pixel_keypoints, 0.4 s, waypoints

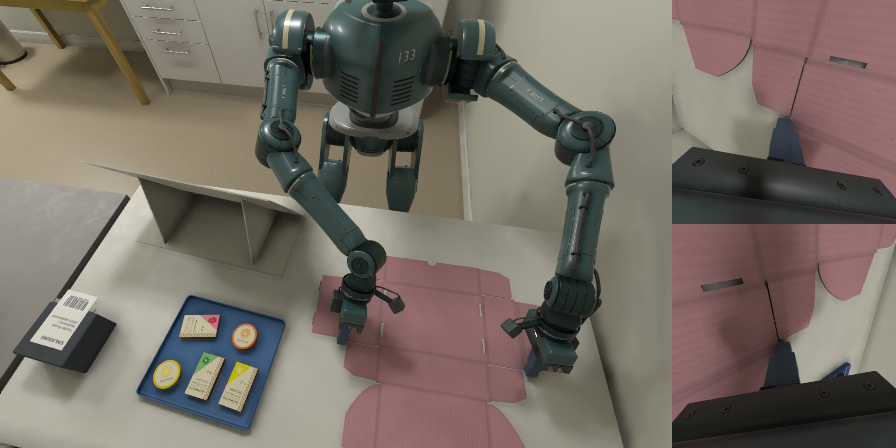R 14 251 699, -22 88 42, -6 42 -90, 0. L 406 303 660, 0 86 51, 16 -51 85, 0. Base. Camera 738, -1 -55 -83

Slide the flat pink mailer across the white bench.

R516554568504613564503621565 L696600571677655565681665566 B500500500
